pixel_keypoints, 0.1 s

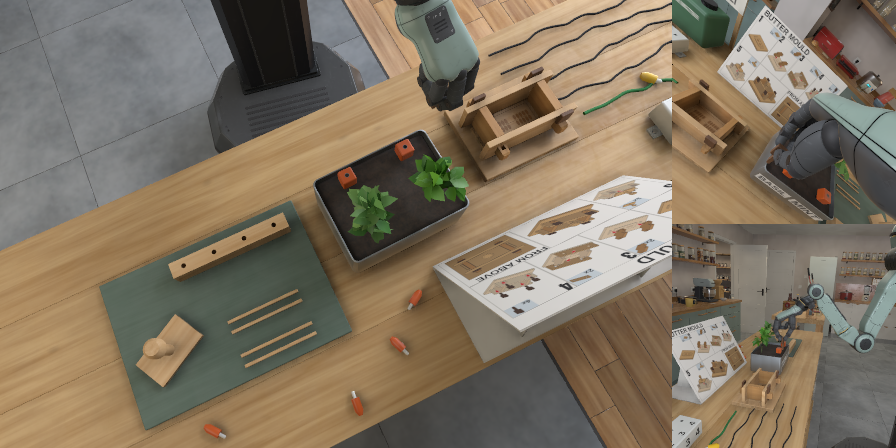R 168 -222 781, 5 31 95, 53 80 -28, 3, tips 21 49 146, 28 72 148, 4 69 147, -13 48 80. Camera 904, -4 -28 -96

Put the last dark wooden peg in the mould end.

R649237517628302513634315515t502509497i500494498m500496498r500500501
